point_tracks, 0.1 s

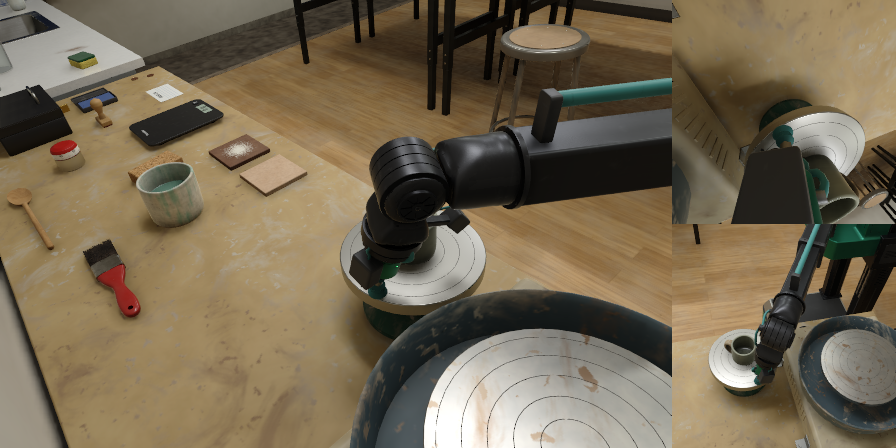R 49 87 602, -11 67 73, -63 -62 47, 40. Camera 560, -11 -77 -63
0: (392.0, 228.9, 0.514)
1: (389.3, 307.6, 0.587)
2: (358.1, 275.5, 0.616)

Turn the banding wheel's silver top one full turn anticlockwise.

0: (430.2, 228.0, 0.510)
1: (417.0, 316.5, 0.570)
2: (385.7, 283.2, 0.603)
